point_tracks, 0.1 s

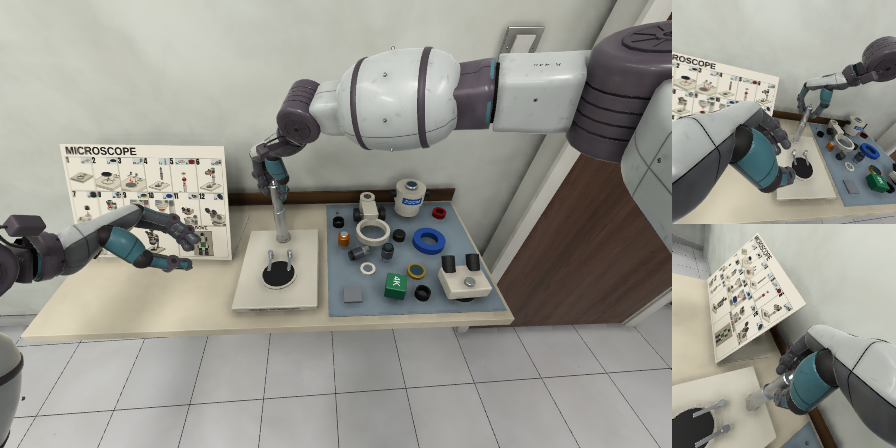R -151 -84 716, 1 72 69, -71 -48 52, 25, tips 21 35 153, 34 80 155, 9 80 154. L -275 49 521, 70 42 58, 20 67 -72, 32, tips 21 -32 153, 33 -84 155, 9 -84 154. Base. Head -3 43. Camera 1351, 0 -73 -68
0: (266.0, 145.3, 0.634)
1: (280.1, 192.9, 0.705)
2: (269.3, 185.5, 0.728)
3: (0.021, 0.035, 0.153)
4: (0.034, 0.080, 0.155)
5: (0.009, 0.080, 0.154)
10: (106.3, 222.6, 0.451)
11: (180.6, 261.1, 0.502)
12: (185.6, 240.2, 0.539)
13: (0.021, -0.032, 0.153)
14: (0.033, -0.084, 0.155)
15: (0.009, -0.084, 0.154)
base: (0.000, 0.000, 0.000)
head: (-0.051, 0.747)

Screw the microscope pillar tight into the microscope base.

0: (267.1, 145.4, 0.635)
1: (282.1, 191.9, 0.710)
2: (268.1, 186.7, 0.726)
3: (0.021, 0.036, 0.153)
10: (106.7, 222.6, 0.451)
11: (180.7, 261.2, 0.503)
12: (185.8, 240.1, 0.540)
